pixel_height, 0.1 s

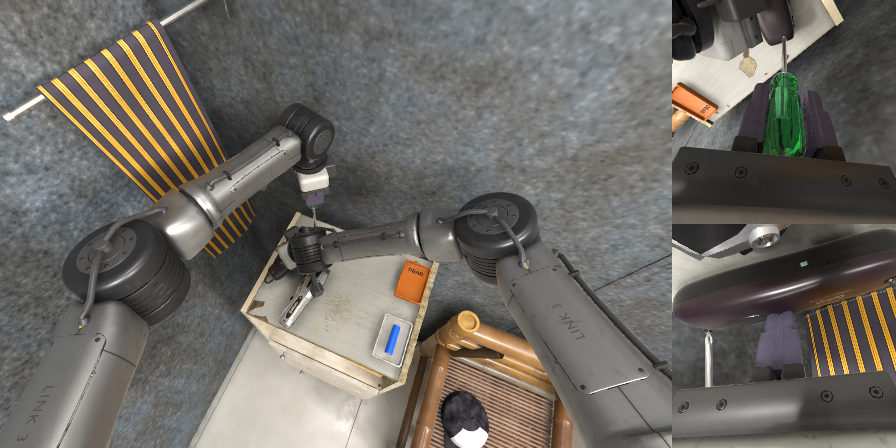R -104 714 352, -33 82 47, -82 0 -58, 0. L -50 567 404, 0 100 -1, -26 1 96, 28. Base. Head -10 60. Camera 767, 0 87 50, 100 0 0

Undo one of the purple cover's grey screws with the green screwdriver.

R293246049500500500501 L311194195501440500472 B500500500
